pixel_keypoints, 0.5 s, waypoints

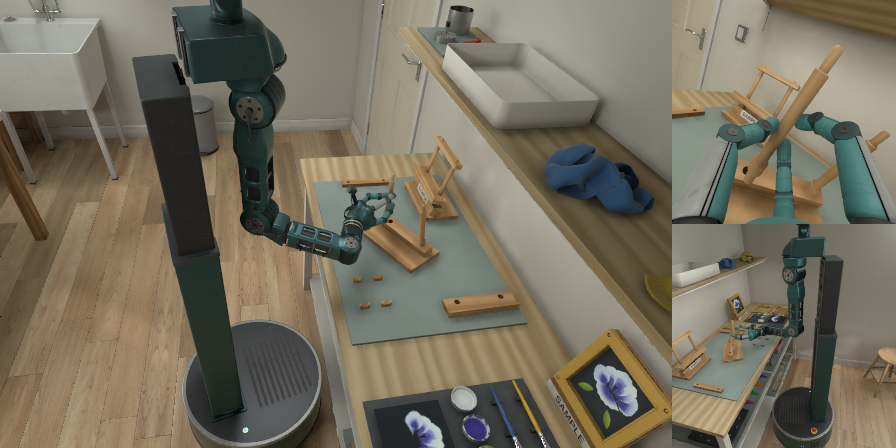R 163 -77 1382, 76 -48 45, 65 58 -48, 24, tips 0 -15 153, 20 11 152, -20 11 153. Base. Camera 1035, 6 -75 -66

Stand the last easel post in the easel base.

R528491518549456513556461518t500522488i496498499m508496497 B500500500
